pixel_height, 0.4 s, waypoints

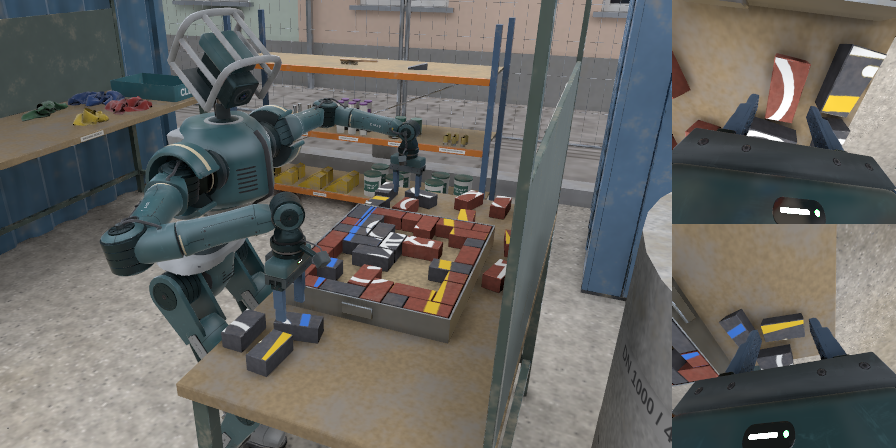R -96 641 1013, -1 100 0, -41 0 -91, 68. L 238 719 1864, 1 100 0, -85 0 53, 68. Base. Camera 811, 0 41 91, 100 0 0

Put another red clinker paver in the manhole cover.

R289304170 L405200053
